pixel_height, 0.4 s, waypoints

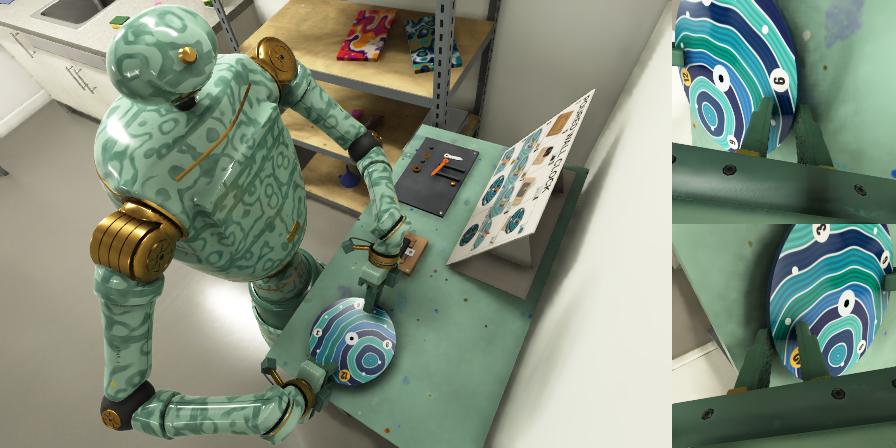R -170 869 202, 31 82 49, 44 -57 69, 24. L -71 869 356, -31 82 -49, 44 58 69, 23. Base. Camera 903, -15 82 56, 98 18 0

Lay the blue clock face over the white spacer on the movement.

R329373036500500501497 L370303037500500500498 B500500500
